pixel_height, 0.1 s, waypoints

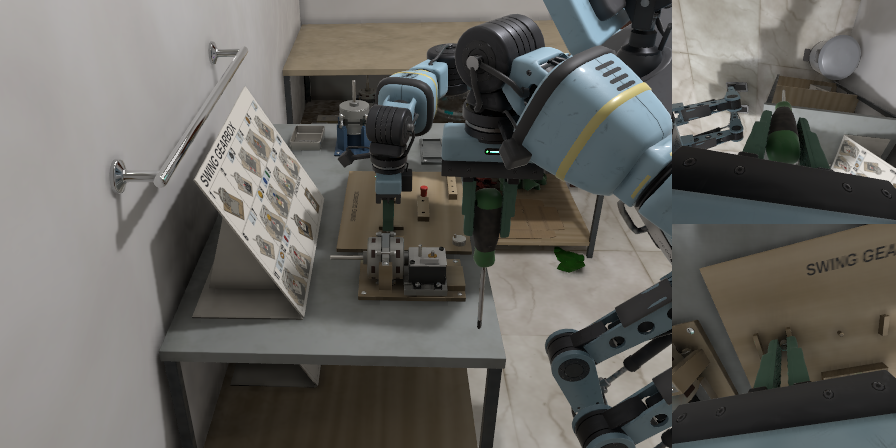R 80 691 1167, 0 100 0, 7 0 100, 9. L 167 422 701, 1 100 0, -98 1 17, 31. Base. Camera 721, -2 51 86, 100 3 0

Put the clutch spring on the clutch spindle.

R387216044500500500498 L486223299500500500469 B500500500
